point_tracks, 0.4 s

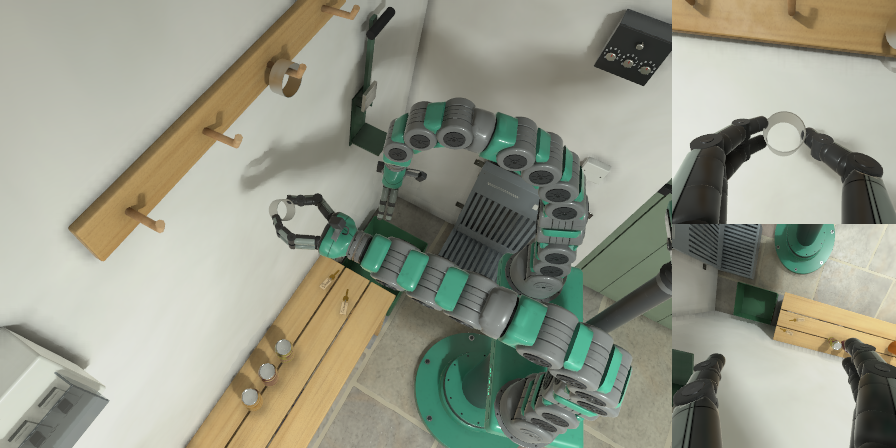R 150 -84 1375, -2 48 88, -23 85 -47, 126, tips 0 -75 146, 12 74 147, -12 74 147. L -99 -24 980, -89 -42 19, 46 -81 37, 36, tips 0 27 145, 12 -25 147, -12 -26 146. Camera 1864, 2 -48 -88
0: (393.8, 168.1, 1.270)
1: (393.2, 171.9, 1.409)
2: (383.7, 215.0, 1.341)
3: (0.000, -0.075, 0.146)
4: (0.012, 0.074, 0.147)
5: (-0.012, 0.074, 0.147)
10: (339.2, 236.5, 0.957)
11: (292.4, 199.9, 0.990)
12: (278.5, 222.2, 0.969)
13: (0.000, 0.027, 0.145)
14: (0.012, -0.025, 0.147)
15: (-0.012, -0.026, 0.146)

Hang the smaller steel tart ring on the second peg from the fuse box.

10: (336.8, 219.1, 0.890)
11: (284.6, 177.1, 0.893)
12: (273.3, 195.1, 0.879)
13: (0.000, 0.018, 0.143)
14: (0.012, -0.017, 0.145)
15: (-0.012, -0.020, 0.145)
